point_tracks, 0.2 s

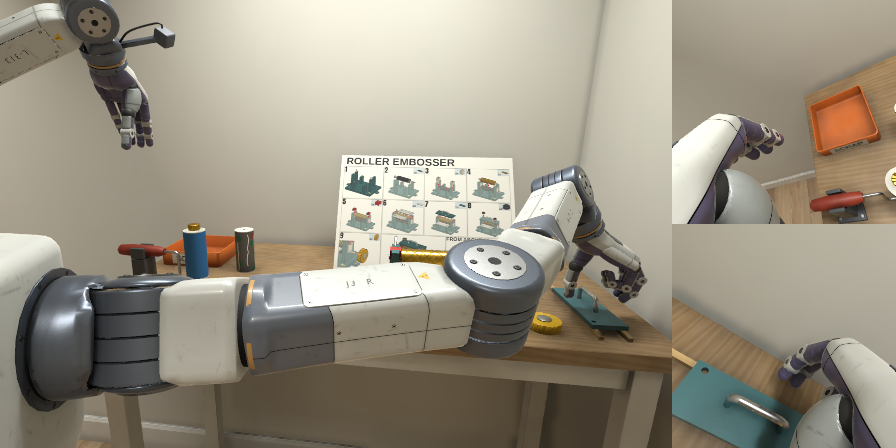R 470 123 712, 2 91 41, 99 3 -10, 72, tips 15 3 124, 23 90 125, 7 91 125, -10 40 66, -22 39 60. L -376 -155 744, -1 97 24, 16 24 -96, 96, tips 15 12 123, 21 -106 124, 4 -106 125, -13 -107 122, -28 -104 102. Base. Camera 335, 1 -97 -24
0: (612.7, 231.0, 0.663)
1: (567.9, 289.8, 0.717)
2: (621.9, 292.0, 0.707)
3: (0.015, 0.003, 0.124)
4: (0.023, 0.090, 0.125)
5: (0.007, 0.091, 0.125)
6: (-0.010, 0.040, 0.066)
7: (-0.022, 0.039, 0.060)
10: (128.6, 73.3, 0.715)
11: (125.3, 141.9, 0.688)
12: (145.2, 139.7, 0.799)
13: (0.015, 0.012, 0.123)
14: (0.021, -0.106, 0.124)
15: (0.004, -0.106, 0.125)
16: (-0.013, -0.107, 0.122)
17: (-0.028, -0.104, 0.102)
base: (0.000, 0.000, 0.000)

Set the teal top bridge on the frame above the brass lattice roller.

0: (603.7, 228.6, 0.693)
1: (564.3, 289.4, 0.731)
2: (616.9, 292.5, 0.722)
3: (0.015, 0.004, 0.124)
4: (0.024, 0.091, 0.125)
6: (-0.010, 0.041, 0.065)
7: (-0.021, 0.039, 0.060)
10: (128.7, 73.2, 0.716)
11: (125.5, 141.9, 0.689)
12: (145.4, 139.7, 0.800)
